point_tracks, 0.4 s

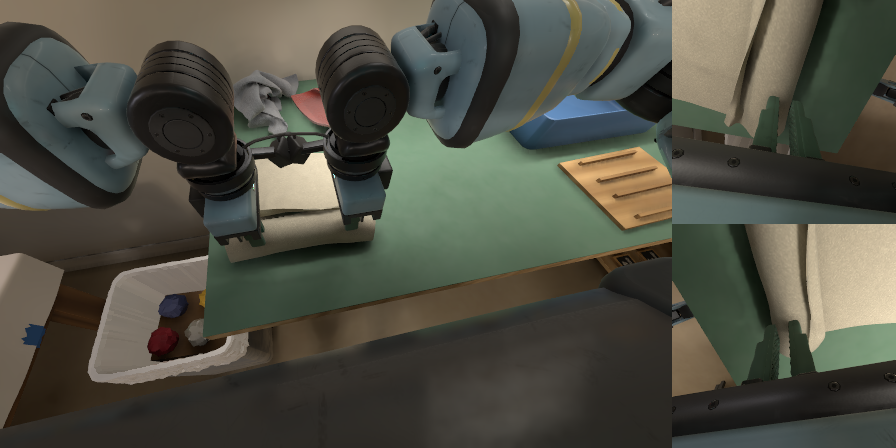R 22 -10 395, 1 52 85, -19 -84 51, 12. L -120 14 380, 0 53 85, 20 83 -52, 12. Base. Head -12 58. Camera 394, 0 -53 -85
0: (353.0, 160.8, 0.293)
1: (351.2, 225.2, 0.387)
2: (346.7, 208.6, 0.404)
10: (226.8, 178.6, 0.278)
11: (256.0, 241.8, 0.372)
12: (255.1, 223.6, 0.389)
base: (0.000, 0.000, 0.000)
head: (-0.210, 1.011)

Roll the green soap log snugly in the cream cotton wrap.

0: (351.8, 159.6, 0.296)
1: (350.4, 224.0, 0.390)
2: (346.0, 207.5, 0.406)
10: (227.4, 177.9, 0.282)
11: (256.1, 240.6, 0.375)
12: (255.3, 222.7, 0.392)
head: (-0.209, 1.010)
